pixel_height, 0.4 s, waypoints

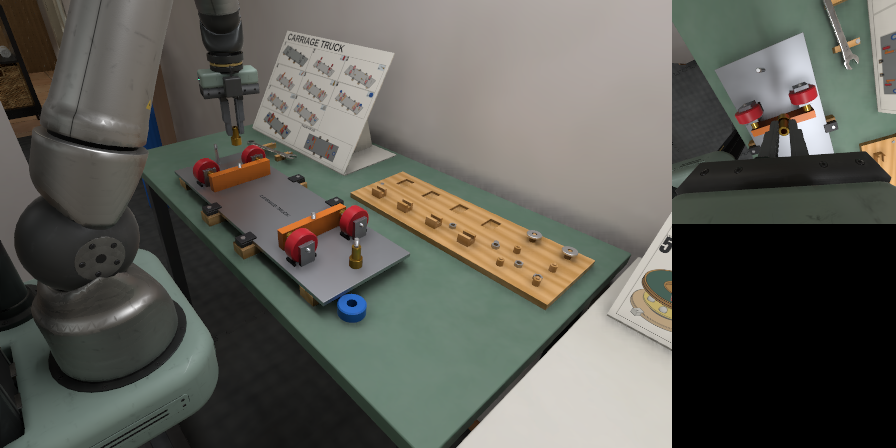R -213 311 843, 0 100 0, 91 0 42, 14. Base. Camera 423, 1 55 84, 100 -1 0

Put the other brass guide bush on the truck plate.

R212120110501500500494
